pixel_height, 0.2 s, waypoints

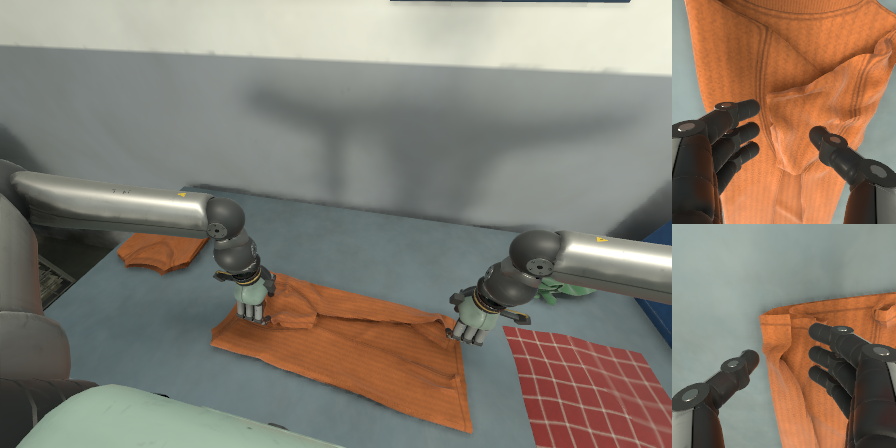R 316 604 251, 2 99 12, -29 12 -95, 46, tips 0 -33 145, 23 31 147, 0 31 147, -23 31 147. L -190 595 293, 2 100 3, 27 -4 96, 46, tips 0 33 145, 23 -30 146, 0 -31 147, -23 -31 147. Base. Head 12 45. Camera 692, 0 71 71, 100 0 0

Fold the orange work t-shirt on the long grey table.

R459318097495500501501t500500500i500500500m500500500r500500500 L263301105497500501501t500501500i500499500m500500500r500500499
